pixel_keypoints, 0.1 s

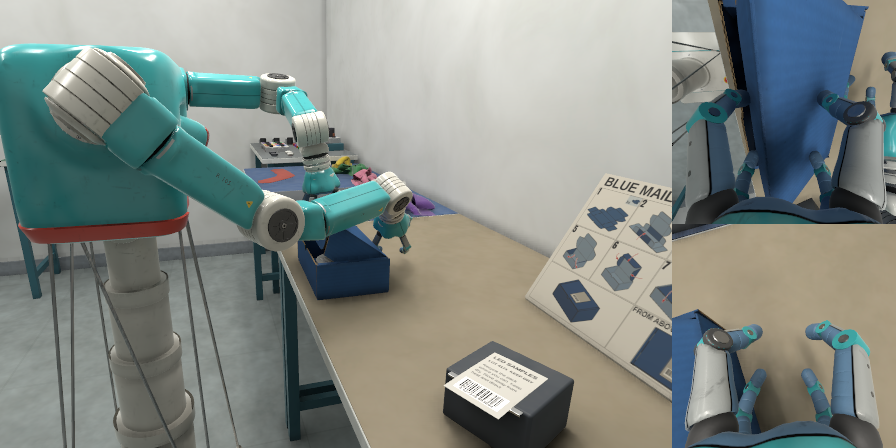R 140 36 1118, 12 47 87, 62 66 -44, 65, tips 0 -39 123, 39 0 123, 0 39 123, -40 0 123. L -18 -5 1022, 17 93 33, 50 -37 78, 93, tips 0 53 123, 53 0 123, 0 -53 124, -54 0 123. Base. Camera 1229, 0 -96 -29

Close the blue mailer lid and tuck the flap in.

R554485503542502504567539501t500500500i501500500m500500500r500500500 L482429505503490502480517508t500500500i500500500m500502500r502500501 B500500500
